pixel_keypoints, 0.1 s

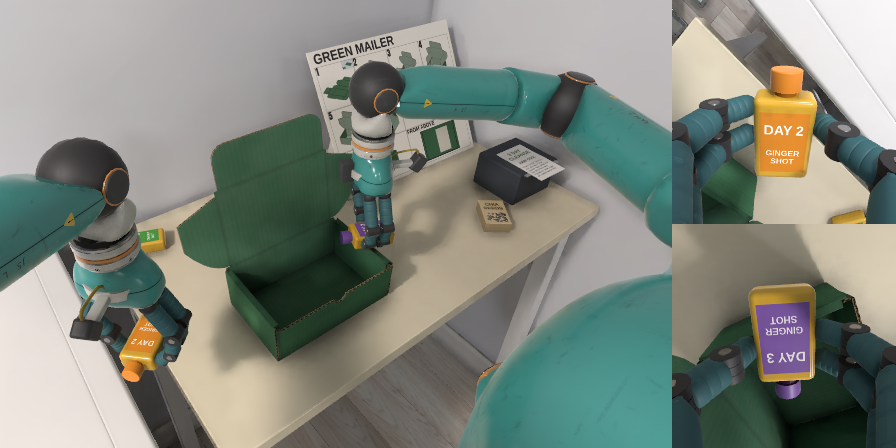R 50 8 786, -1 77 64, 28 61 -74, 37, tips 0 -27 145, 12 28 146, -12 28 146. L -227 141 578, -3 77 64, -99 -10 7, 37, tips 0 27 145, 12 -27 146, -12 -27 146. Base. Camera 617, 2 -77 -64

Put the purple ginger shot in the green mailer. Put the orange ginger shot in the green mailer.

R521419484512503478524527494t500513497i500490498m500490498 L286591471295692476328705470t500488496i500510498m500511497
